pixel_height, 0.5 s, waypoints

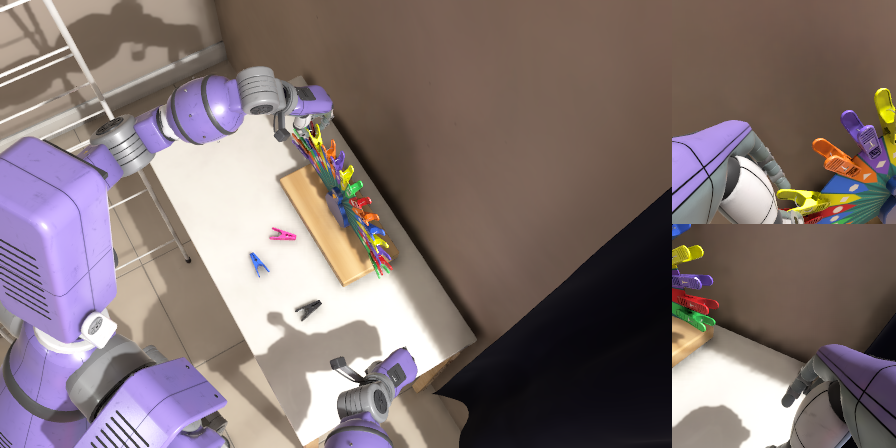R 133 1361 254, -13 96 23, 86 0 51, 28, tips 15 17 124, 15 77 126, 7 44 74, -10 40 66. L -14 1206 703, 0 100 -1, -86 0 -51, 12, tips 16 -27 125, 16 -64 125, 6 -45 62, -10 -44 55. Base. Camera 1462, 2 93 38, 100 -3 0

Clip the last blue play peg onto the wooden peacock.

R383361102500500500499t500500500i500500500m499500500r500500500 L293127277516498490516t499510499i499487499m500502510r500503510 B500500500
